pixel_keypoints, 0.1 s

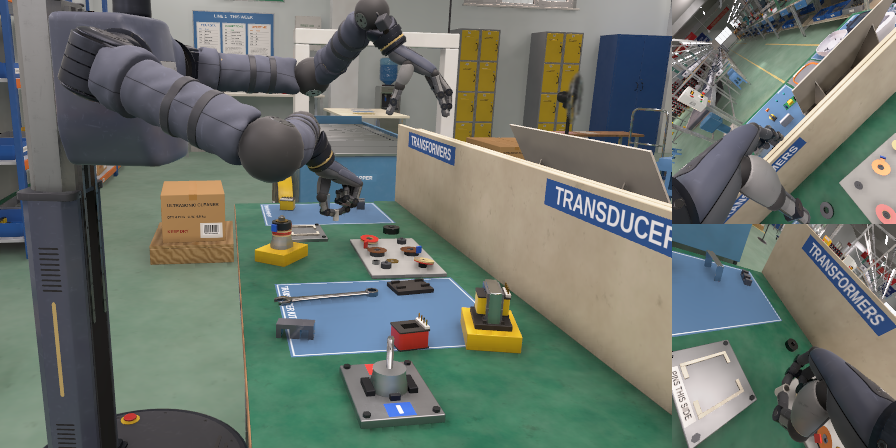R 3 -13 1301, 0 97 25, 76 -16 63, 2, tips 18 34 106, 19 57 108, 7 45 63, -10 42 57, -22 41 51. L 174 -240 1284, -2 97 24, -100 -3 1, 96, tips 15 12 123, 21 -106 124, 4 -106 125, -13 -107 122, -28 -104 102. Base. Camera 358, 2 -97 -24

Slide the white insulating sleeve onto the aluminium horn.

R503411452501497454506496451t500505498i501495497m500500500r500501499l500500500 L584242500 B500500500
